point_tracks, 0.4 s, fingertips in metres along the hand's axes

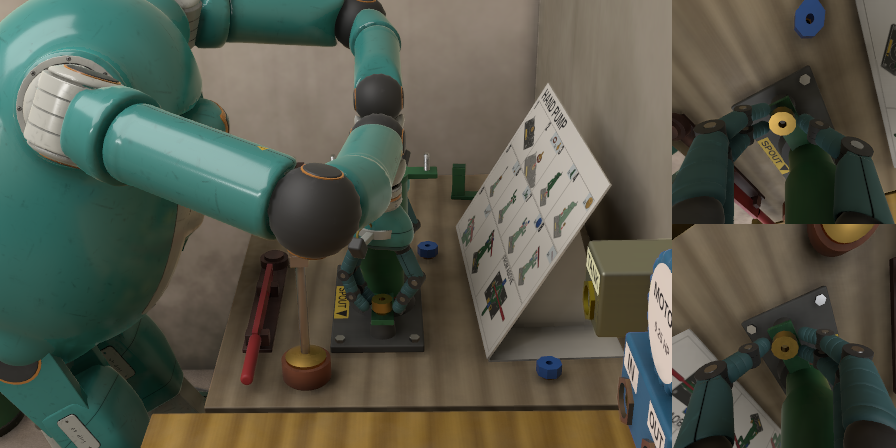R 64 105 1360, 5 90 44, -92 -13 37, 30, tips 0 -24 146, 12 23 146, -12 22 147. L 73 30 1514, 5 89 45, 84 21 -50, 30, tips 0 24 145, 12 -23 146, -12 -23 147. Base. Camera 757, -4 -90 -44
0: (379.0, 221.1, 1.308)
1: (398.5, 302.0, 1.351)
2: (364.8, 296.3, 1.369)
3 thumb: (0.000, -0.024, 0.146)
4 index: (0.012, 0.023, 0.146)
5 middle: (-0.012, 0.022, 0.147)
10: (380.1, 171.0, 1.460)
11: (396.5, 246.1, 1.502)
12: (368.5, 239.1, 1.527)
13 thumb: (0.000, 0.024, 0.145)
14 index: (0.012, -0.023, 0.146)
15 middle: (-0.012, -0.023, 0.147)
base: (0.000, 0.000, 0.000)

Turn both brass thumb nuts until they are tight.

0: (378.9, 220.2, 1.309)
1: (396.5, 293.7, 1.371)
2: (366.8, 302.6, 1.354)
3 thumb: (0.000, -0.021, 0.146)
4 index: (0.012, 0.020, 0.146)
5 middle: (-0.012, 0.019, 0.147)
10: (380.1, 170.5, 1.462)
11: (396.9, 239.4, 1.521)
12: (368.0, 244.7, 1.510)
13 thumb: (0.000, 0.020, 0.145)
14 index: (0.012, -0.021, 0.146)
15 middle: (-0.012, -0.019, 0.146)
